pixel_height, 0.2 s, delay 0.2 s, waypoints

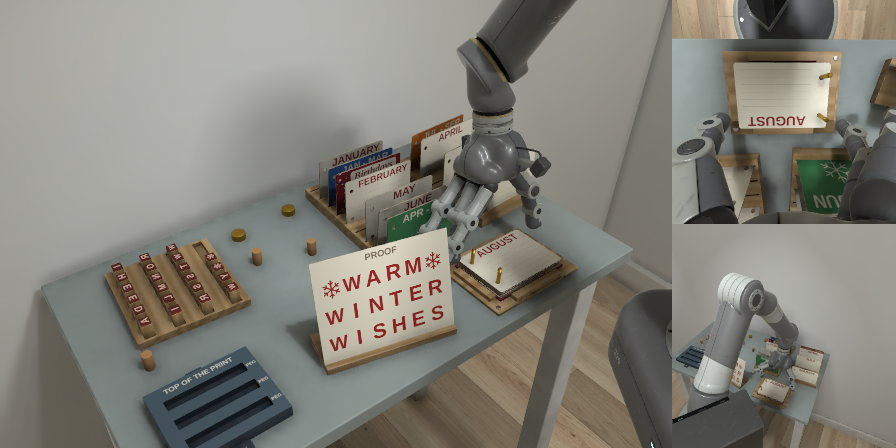R 242 642 824, 10 98 -19, -85 -2 -52, 146, tips 0 -86 176, 30 125 157, 0 83 178, -30 124 158. Base. Camera 692, -1 60 80, 100 2 0

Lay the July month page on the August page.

R499188130515499513501t500499500i500500500m500500500r500500500 B500500499
